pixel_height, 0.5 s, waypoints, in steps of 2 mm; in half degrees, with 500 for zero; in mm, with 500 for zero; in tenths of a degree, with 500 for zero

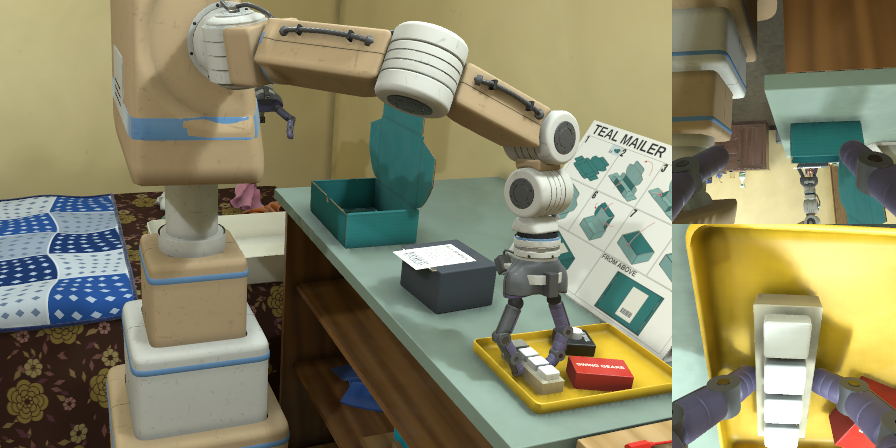R 295 495 853, 6 98 -19, 95 0 32, 30, tips 0 -23 146, 0 23 146. L -137 414 1787, 27 57 -78, 95 0 33, 70, tips 0 44 146, 0 -43 147. Base. Camera 1336, 2 34 94, 100 -5 0

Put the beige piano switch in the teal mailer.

R535345434500500500484t500511496i500484494 L272134461500500500499t500499500i500500500 B500500500
